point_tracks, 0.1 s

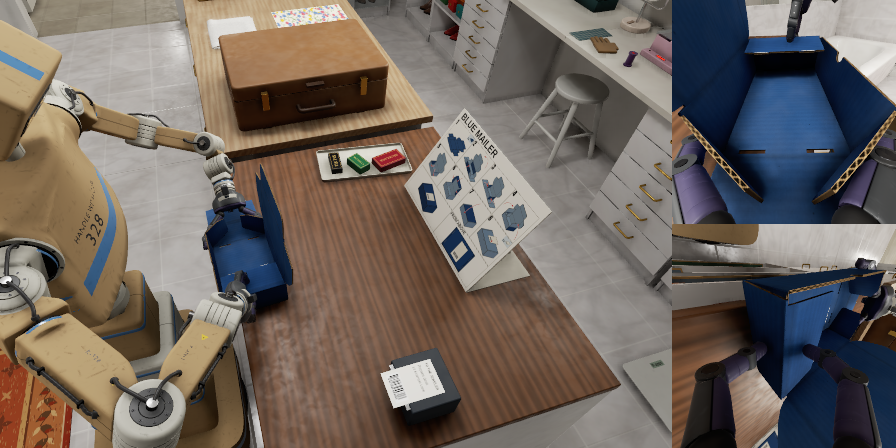R -211 169 1109, 3 -1 100, -26 -97 -1, 41, tips 0 -28 145, 0 30 145. L -268 45 1269, 33 90 -29, -93 26 -25, 126, tips 0 91 133, 0 -88 137. Base. Camera 1865, 1 -67 -75
0: (236.2, 301.5, 0.989)
1: (251.5, 304.4, 1.110)
2: (245.0, 280.2, 1.109)
3: (0.000, -0.028, 0.145)
4: (0.000, 0.030, 0.145)
10: (227.5, 201.1, 1.304)
11: (212.5, 246.3, 1.251)
12: (264.2, 232.0, 1.286)
13: (0.000, 0.091, 0.133)
14: (0.000, -0.088, 0.137)
base: (0.000, 0.000, 0.000)

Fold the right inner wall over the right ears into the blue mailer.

0: (232.4, 287.3, 1.007)
1: (251.5, 304.1, 1.115)
2: (245.2, 281.2, 1.131)
3: (0.000, -0.030, 0.146)
4: (0.000, 0.029, 0.146)
10: (227.6, 201.0, 1.304)
11: (212.7, 246.2, 1.251)
12: (264.3, 231.9, 1.287)
13: (0.000, 0.090, 0.134)
14: (0.000, -0.086, 0.138)
base: (0.000, 0.000, -0.001)
